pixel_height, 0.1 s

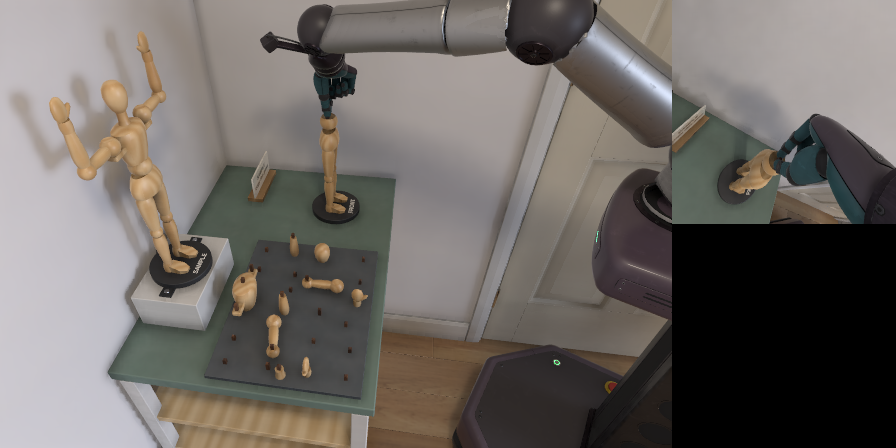R -22 469 882, -1 100 1, 21 -1 98, 0, tips 15 39 124, 16 55 126, 6 44 67, -10 41 60, -21 40 54. Camera 745, -1 67 74, 100 1 0

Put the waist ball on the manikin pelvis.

R328111270500499500500t501507498i501493498m500500500r500500500l500500500
